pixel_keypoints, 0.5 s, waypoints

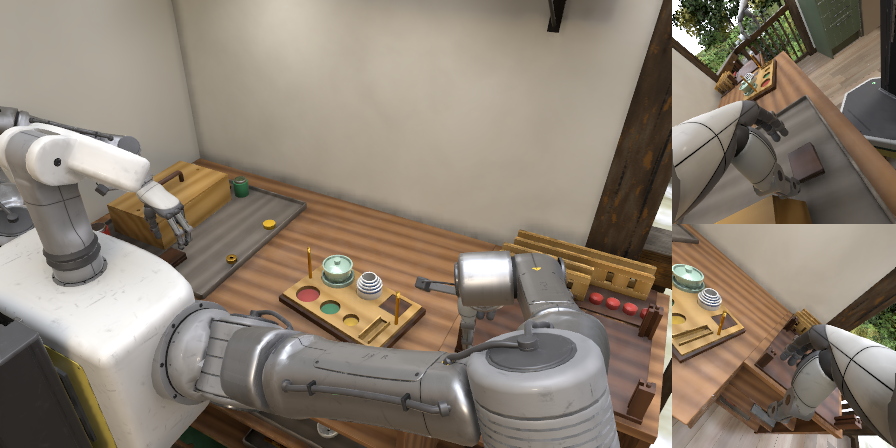R 240 184 940, 2 82 57, 41 -53 74, 70, tips 12 8 134, 25 94 136, 6 94 135, -11 94 131. L -427 38 1350, 4 83 56, -90 -21 38, 69, tips 12 -8 134, 26 -94 135, 7 -93 135, -11 -43 71. Base. Camera 866, -2 -82 -57

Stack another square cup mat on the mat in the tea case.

R641575499627680497638626502t500499500m500500500r500500500 L328483520327535519350547519t500499500i500500500m500501500r500500500 B500500500
